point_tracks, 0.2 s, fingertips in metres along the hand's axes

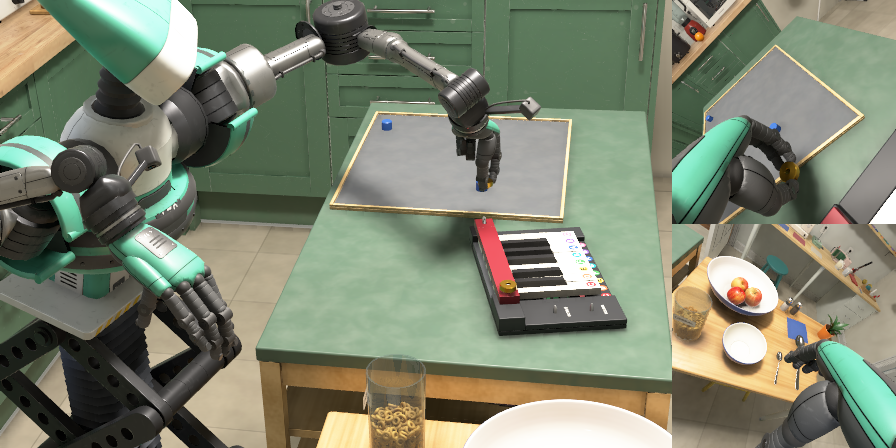R -176 122 1299, 5 89 46, 89 17 -42, 96, tips 15 -12 123, 21 106 124, 4 106 125, -13 107 122, -28 104 102. L 255 -76 1905, 5 89 46, -30 45 -84, 17, tips 14 -31 124, 25 -63 125, 6 -62 125, -10 -43 56, -22 -41 51. Base. Camera 915, -4 -89 -46
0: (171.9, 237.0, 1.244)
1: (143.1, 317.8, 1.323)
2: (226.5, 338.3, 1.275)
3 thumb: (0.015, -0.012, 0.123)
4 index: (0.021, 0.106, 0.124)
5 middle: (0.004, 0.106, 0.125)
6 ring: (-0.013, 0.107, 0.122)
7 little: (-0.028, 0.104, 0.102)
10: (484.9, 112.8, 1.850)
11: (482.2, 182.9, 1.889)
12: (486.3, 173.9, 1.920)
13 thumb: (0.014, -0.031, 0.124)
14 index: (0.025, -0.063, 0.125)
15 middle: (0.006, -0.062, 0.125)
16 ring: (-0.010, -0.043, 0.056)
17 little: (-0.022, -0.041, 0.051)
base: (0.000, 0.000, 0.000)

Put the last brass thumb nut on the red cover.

0: (171.6, 236.9, 1.243)
1: (142.9, 317.7, 1.323)
2: (226.2, 338.1, 1.274)
10: (484.6, 121.7, 1.816)
11: (484.3, 191.2, 1.861)
12: (484.0, 185.4, 1.881)
13 thumb: (0.018, -0.052, 0.116)
14 index: (0.022, -0.050, 0.121)
15 middle: (0.006, -0.055, 0.121)
16 ring: (-0.011, -0.042, 0.056)
17 little: (-0.021, -0.041, 0.052)
